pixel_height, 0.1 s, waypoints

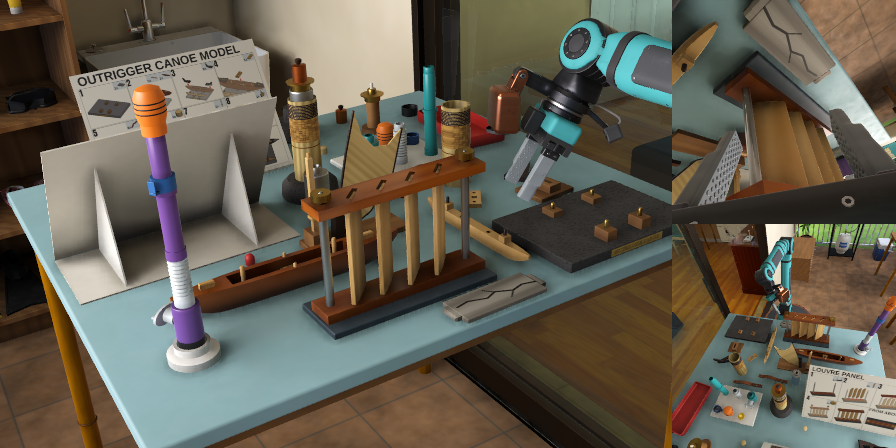R 247 546 1224, -50 86 -10, 4 -9 -99, 77. Camera 724, -3 44 90, 100 7 0

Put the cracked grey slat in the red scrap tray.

R530238084508446513503
